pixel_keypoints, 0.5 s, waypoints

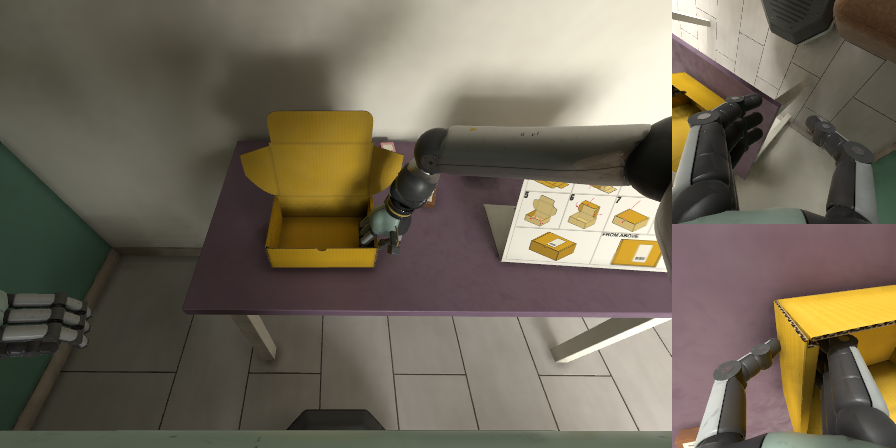R 93 53 753, -25 58 78, -97 -15 -21, 6, tips 0 -12 144, 23 12 145, 0 12 146, -23 11 146. L -415 171 459, 40 44 80, -86 50 15, 50, tips 0 35 145, 23 -33 147, 0 -33 146, -23 -33 146. Base. Head 0 52. Camera 659, 0 -61 -79

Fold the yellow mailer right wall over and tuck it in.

R568451379552504397538501393t500495500i500506500m500506500r500506500 L127647500212681499243653500t500501500i500500500m500500500r500500500 B500500500
